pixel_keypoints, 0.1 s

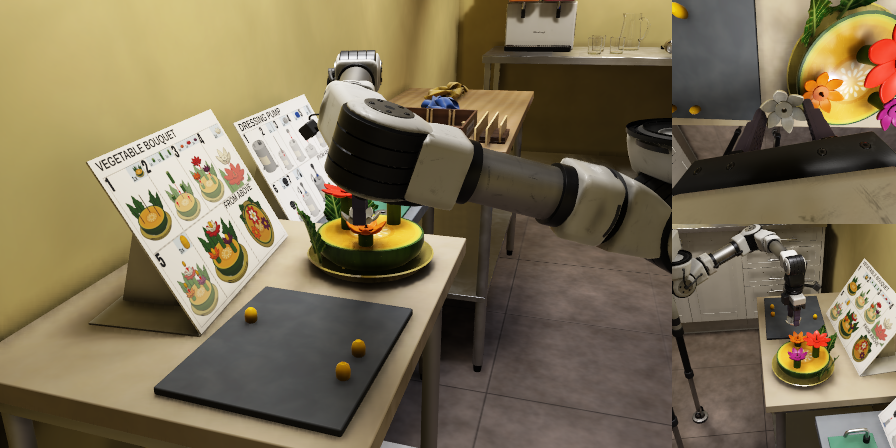R 40 -20 1074, 3 94 35, 9 -35 93, 51. Base. Camera 494, -2 -94 -34

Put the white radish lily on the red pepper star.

R517343537518456540519441530 B500500500
